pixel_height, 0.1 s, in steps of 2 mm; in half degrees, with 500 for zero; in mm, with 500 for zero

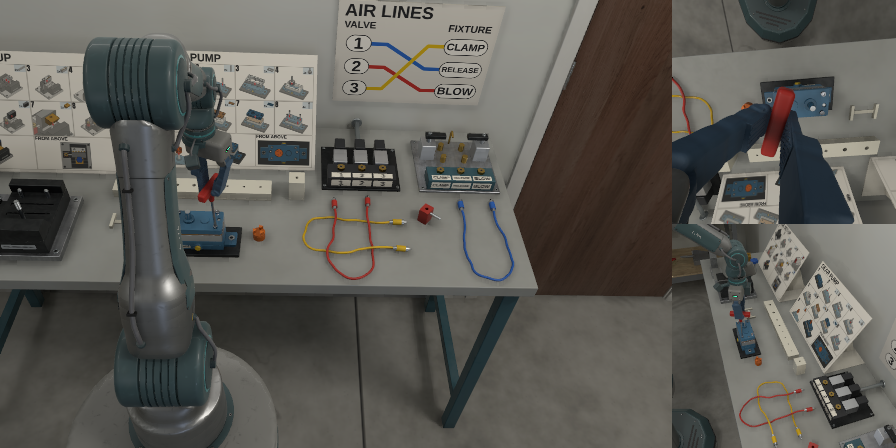R -221 876 899, 0 100 -1, -94 0 34, 17. Camera 1928, 4 73 68, 100 -6 0

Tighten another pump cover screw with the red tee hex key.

R207185526500556500483
